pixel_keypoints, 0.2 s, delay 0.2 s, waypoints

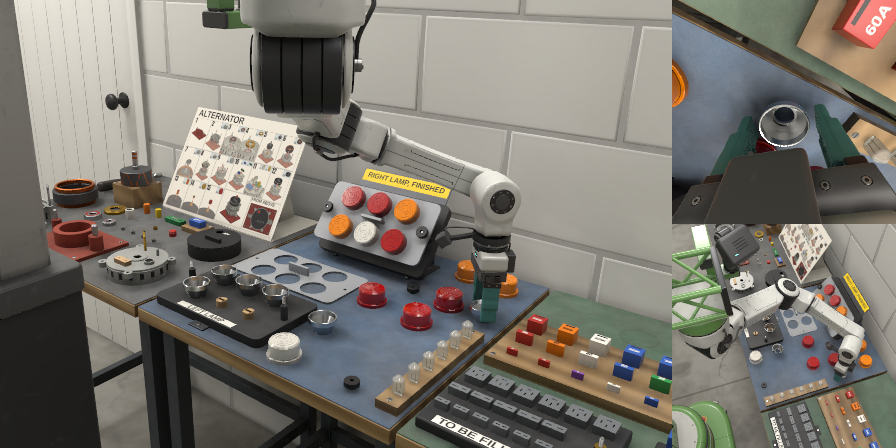R 285 159 1277, -2 94 35, -2 35 -94, 67. Base. Camera 613, 2 -94 -35

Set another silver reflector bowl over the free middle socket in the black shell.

R652539502643613495649637509 B500500500
